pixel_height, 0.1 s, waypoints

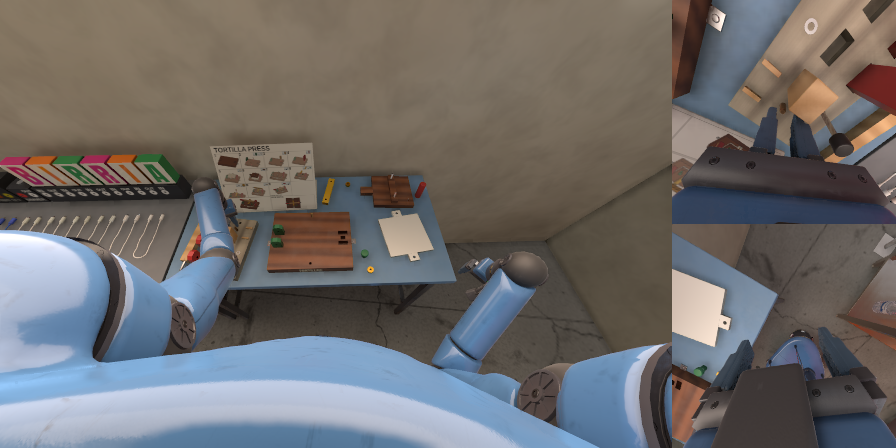R 432 670 218, 15 97 19, 66 5 -75, 94. L -433 789 502, 1 100 0, -92 1 -39, 22. Base. Camera 870, 0 84 54, 100 0 0

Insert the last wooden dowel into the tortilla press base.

R477281199499499500500 L231223081500500500500 B499500500
